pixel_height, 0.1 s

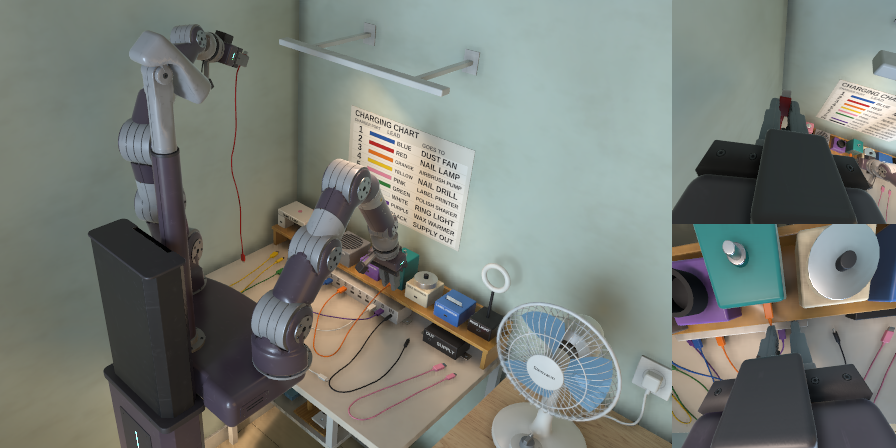R 195 1034 1435, 19 96 21, 75 0 -66, 20. L -226 480 1617, 39 42 82, 87 10 -47, 15. Base. Camera 1154, 2 51 86, 100 -4 0

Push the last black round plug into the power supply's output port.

R394295113498490501499 L239058675500500500485 B500500500
